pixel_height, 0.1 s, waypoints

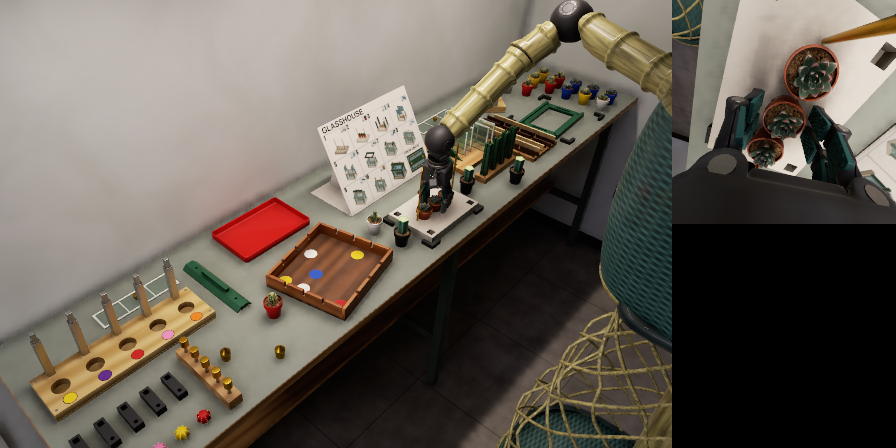R 309 1077 1480, 6 100 7, -83 1 56, 60. Base. Camera 1134, 0 62 79, 100 0 0

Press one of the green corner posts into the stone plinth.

R435196071500500501500 B500500500
